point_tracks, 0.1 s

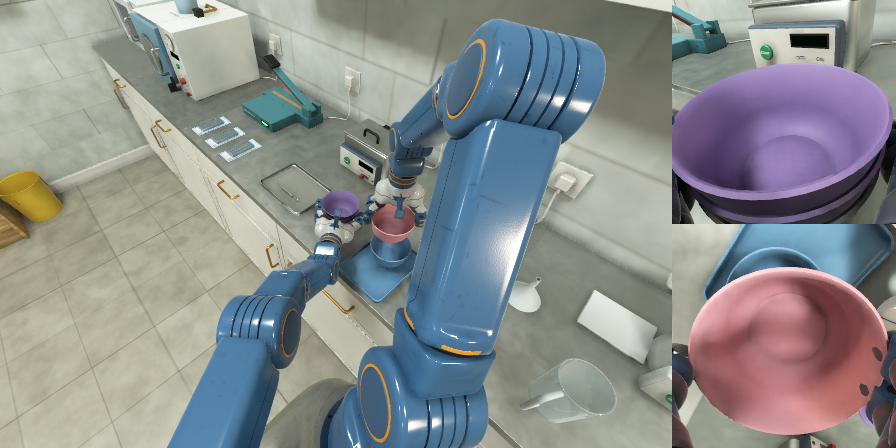R 142 -19 742, 0 65 76, -98 -15 13, 100, tips 0 -62 117, 16 61 118, -15 60 118. L 12 -32 892, 21 -65 73, 97 22 -8, 103, tips 0 63 117, 15 -65 119, -15 -60 119. Camera 720, 0 -65 -76
0: (401.2, 177.9, 0.651)
1: (417.9, 219.0, 0.734)
2: (368.7, 211.7, 0.750)
3: (0.000, -0.062, 0.117)
4: (0.016, 0.061, 0.118)
5: (-0.015, 0.060, 0.118)
10: (330.0, 240.5, 0.805)
11: (359.4, 216.7, 0.887)
12: (318.8, 207.7, 0.897)
13: (0.000, 0.063, 0.117)
14: (0.015, -0.065, 0.119)
15: (-0.015, -0.060, 0.119)

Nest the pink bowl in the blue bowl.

0: (404.0, 188.4, 0.664)
1: (417.0, 226.5, 0.749)
2: (374.6, 221.2, 0.760)
3: (0.000, -0.045, 0.119)
4: (0.016, 0.048, 0.120)
5: (-0.014, 0.047, 0.120)
10: (330.0, 240.5, 0.805)
11: (357.0, 216.1, 0.888)
12: (321.1, 208.1, 0.897)
13: (0.000, 0.053, 0.119)
14: (0.015, -0.059, 0.120)
15: (-0.014, -0.047, 0.121)
